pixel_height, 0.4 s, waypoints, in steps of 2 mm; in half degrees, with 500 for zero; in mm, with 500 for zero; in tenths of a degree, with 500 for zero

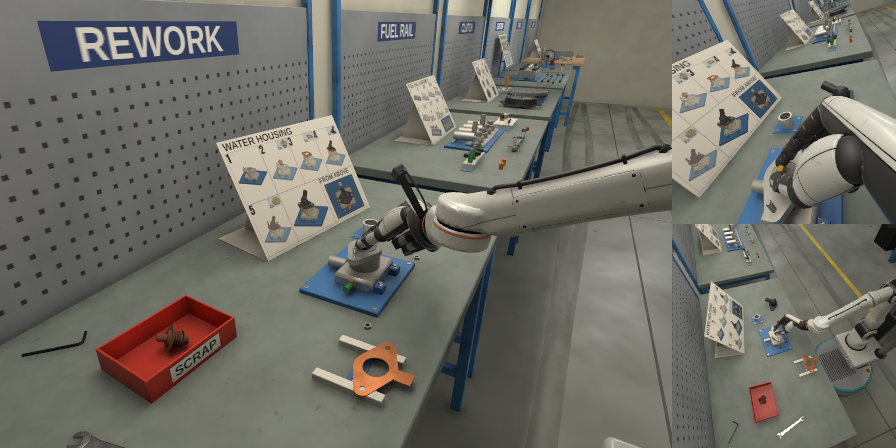R 63 411 797, -70 62 37, 47 0 88, 0, tips 20 53 176, 22 82 178, 9 64 89, -14 61 79, -31 59 72. Base. Camera 1396, 0 43 90, 100 0 0

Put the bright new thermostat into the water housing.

R366239492t500499500i500501500m500500500r500500500l501500500 B500500500
